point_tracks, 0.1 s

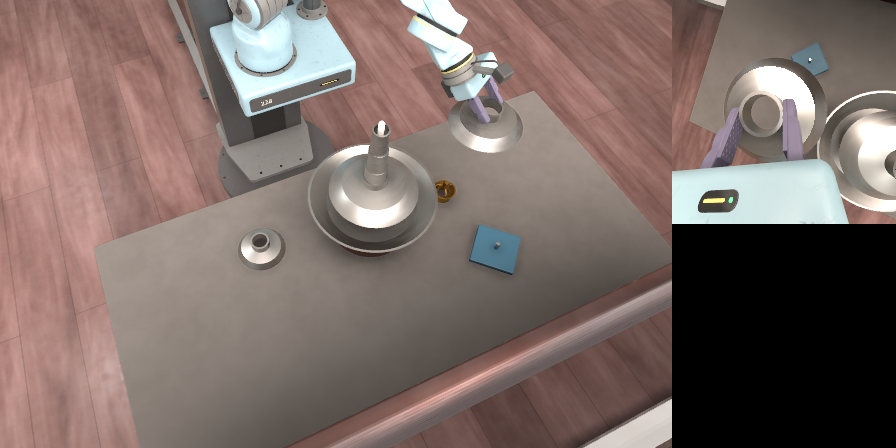R 280 -206 926, 56 70 44, -57 71 -41, 45. Base. Camera 991, 1 -49 -87
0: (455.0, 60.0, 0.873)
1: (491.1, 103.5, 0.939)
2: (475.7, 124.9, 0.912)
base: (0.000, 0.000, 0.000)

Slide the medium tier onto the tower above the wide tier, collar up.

0: (439.5, 46.1, 0.838)
1: (476.2, 95.7, 0.900)
2: (461.7, 112.9, 0.879)
